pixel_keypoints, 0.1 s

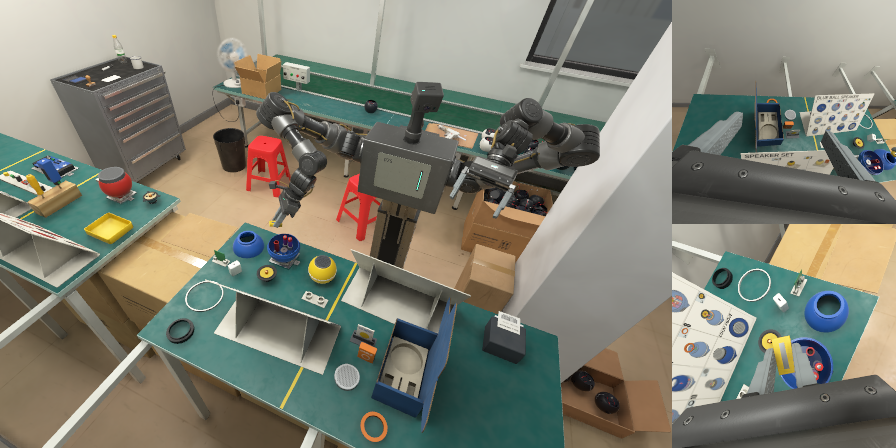R -232 -9 1305, -55 73 41, -26 -61 75, 23. L 372 -54 904, -51 86 -5, -79 -45 42, 110. Base. Camera 1140, 5 -73 -68

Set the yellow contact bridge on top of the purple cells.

R456466511442501525442496512 L658412500 B500500500
